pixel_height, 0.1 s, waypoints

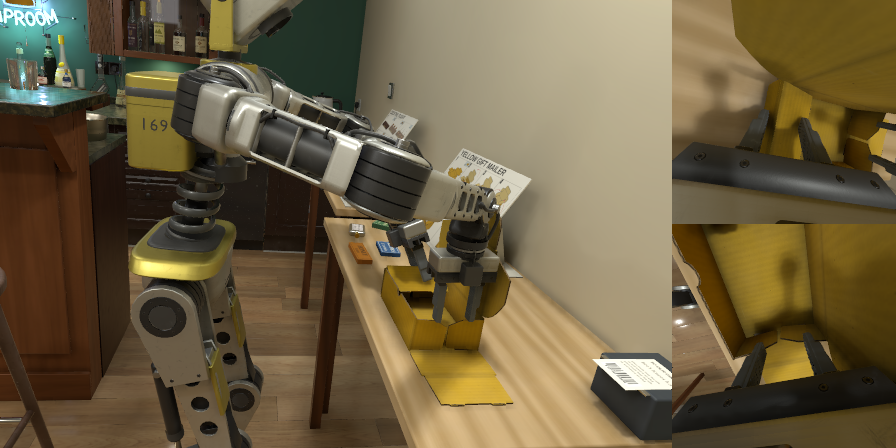R 258 404 766, 3 100 0, 98 -3 18, 53. L 233 413 957, 42 89 -18, 14 -26 -95, 42. Base. Camera 480, 3 32 95, 99 -11 0

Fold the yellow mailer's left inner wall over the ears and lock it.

R448321060500500503499 L421279051517497491497 B500500500
